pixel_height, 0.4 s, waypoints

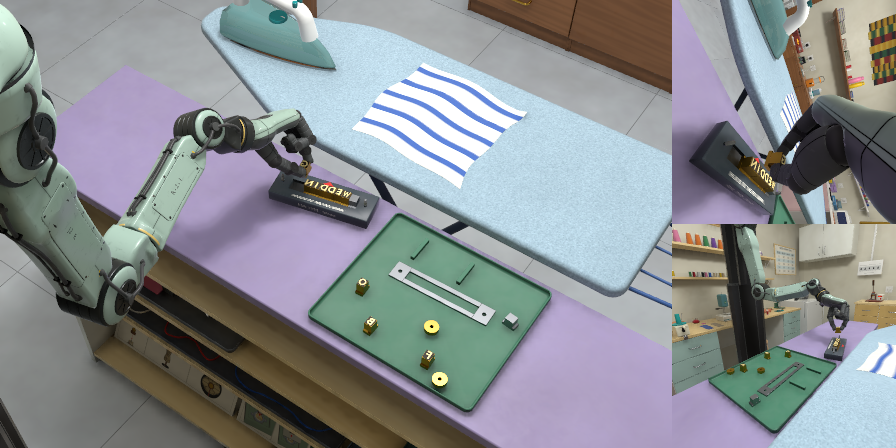R -71 1307 1261, 57 82 -11, 43 -18 88, 4, tips 20 39 148, 22 70 150, 8 54 76, -13 52 68. Camera 1408, -1 76 65, 100 1 0

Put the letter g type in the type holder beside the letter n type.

R296167076495500502496t502517494i503483494m500500500r500500500
